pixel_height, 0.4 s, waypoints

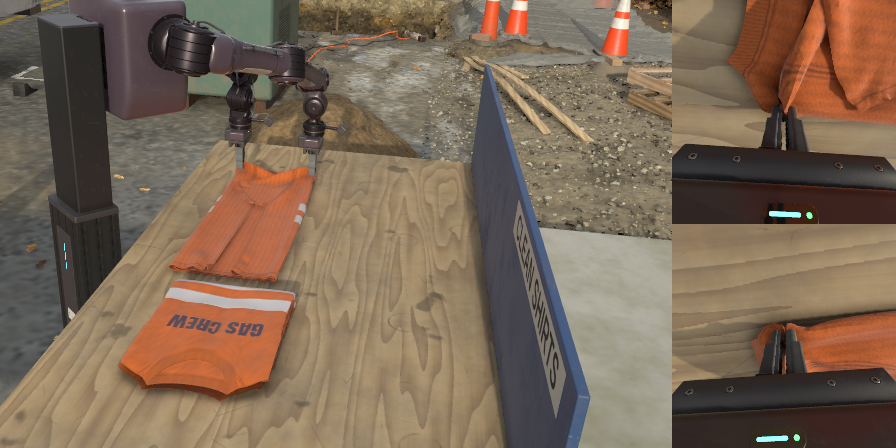R -28 823 2107, 0 100 0, -12 0 -99, 4. L -250 823 2134, 0 100 0, -12 0 -99, 4. Base. Camera 867, 2 43 90, 100 -5 0

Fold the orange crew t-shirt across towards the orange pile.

R312154103500500499496 L239150094501501500502 B500500500
